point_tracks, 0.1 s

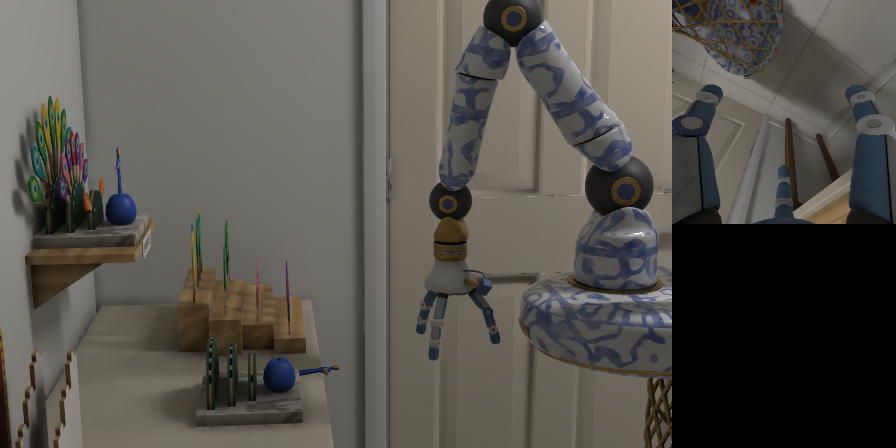R 204 205 1773, 2 98 20, -100 3 -6, 142, tips 0 -81 147, 70 41 147, -71 41 147. Base. Camera 1394, -1 -98 -20
0: (449.3, 272.6, 1.749)
1: (493.7, 335.7, 1.778)
2: (404.1, 339.3, 1.768)
3: (0.000, -0.081, 0.147)
4: (0.070, 0.041, 0.147)
5: (-0.071, 0.041, 0.147)
base: (0.000, 0.000, 0.000)

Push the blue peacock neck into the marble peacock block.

0: (447.2, 271.0, 1.749)
1: (486.4, 335.7, 1.778)
2: (402.9, 336.5, 1.766)
3: (0.000, -0.070, 0.147)
4: (0.061, 0.036, 0.147)
5: (-0.061, 0.036, 0.147)
